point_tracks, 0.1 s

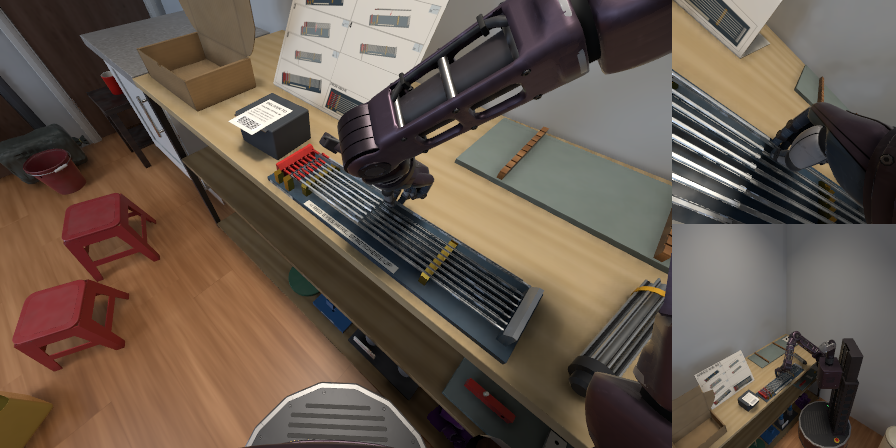R 104 -42 484, 2 60 80, 75 -54 38, 2, tips 13 31 104, 20 45 106, 6 46 106, -8 34 53, -18 33 48. Base. Head 2 52. Camera 1147, 0 -62 -79
0: (407.8, 141.4, 0.388)
1: (390.6, 202.0, 0.480)
2: (399.0, 195.7, 0.488)
3: (0.013, 0.031, 0.104)
4: (0.020, 0.045, 0.106)
5: (0.006, 0.046, 0.106)
6: (-0.008, 0.034, 0.053)
7: (-0.018, 0.033, 0.048)
base: (0.000, 0.000, 0.000)
head: (0.035, 0.907)

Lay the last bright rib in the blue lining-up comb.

0: (407.7, 142.5, 0.389)
1: (388.9, 204.0, 0.479)
2: (400.6, 195.1, 0.491)
3: (0.013, 0.026, 0.104)
4: (0.020, 0.049, 0.106)
5: (0.006, 0.051, 0.105)
6: (-0.008, 0.034, 0.052)
